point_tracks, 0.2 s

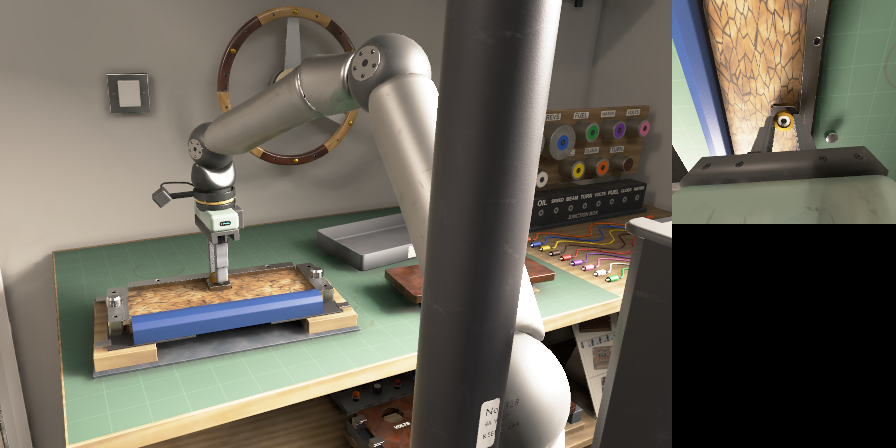R -208 83 994, -2 95 32, -46 -30 84, 27. Base. Camera 1333, 2 -95 -32
0: (214.2, 205.1, 0.955)
1: (221.3, 275.0, 0.974)
2: (213.8, 265.2, 1.013)
base: (0.000, 0.000, 0.000)

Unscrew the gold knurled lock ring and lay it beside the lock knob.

0: (213.9, 205.2, 0.954)
1: (221.1, 271.5, 0.988)
2: (212.9, 268.7, 0.998)
